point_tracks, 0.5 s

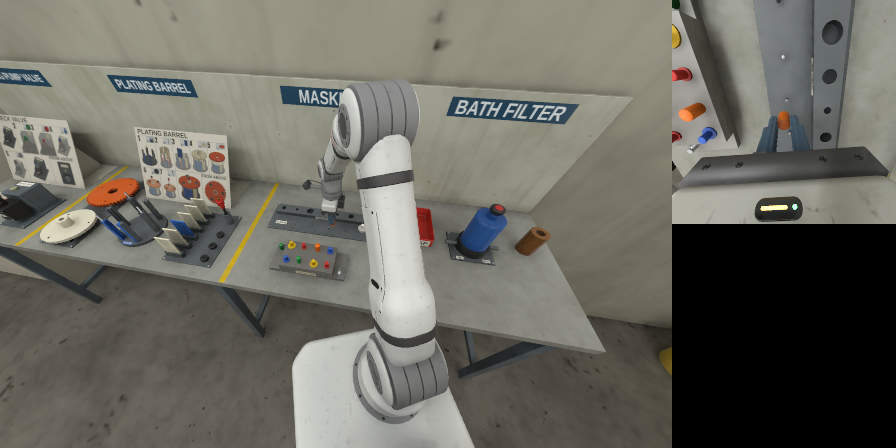R -15 -18 848, 0 67 75, 19 -73 65, 17. Camera 694, 0 -67 -75
0: (330.6, 194.0, 0.759)
1: (330.2, 221.8, 0.836)
2: (332.1, 214.7, 0.860)

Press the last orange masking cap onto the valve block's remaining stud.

0: (334.6, 215.6, 0.666)
1: (334.1, 242.7, 0.748)
2: (335.2, 238.1, 0.762)
